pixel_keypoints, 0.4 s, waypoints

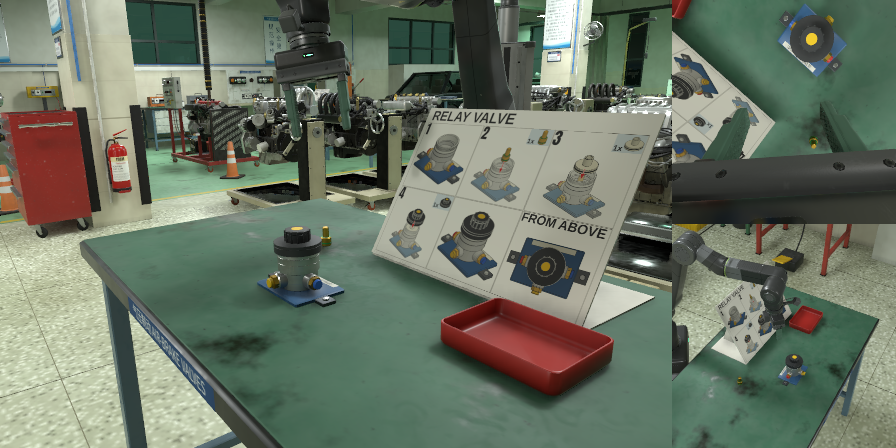R -24 -157 831, 14 99 9, -98 12 19, 70. Camera 1111, -3 -97 -26

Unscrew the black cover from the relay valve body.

R456316400483441416439437438
